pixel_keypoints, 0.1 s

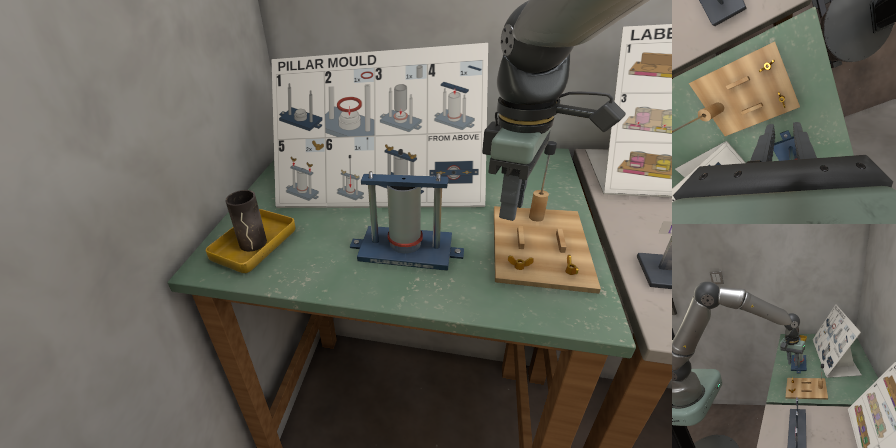R 249 -28 590, 11 81 57, -56 53 -64, 26. Camera 460, -11 -82 -57

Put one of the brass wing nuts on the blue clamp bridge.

R698396527690496522679520526
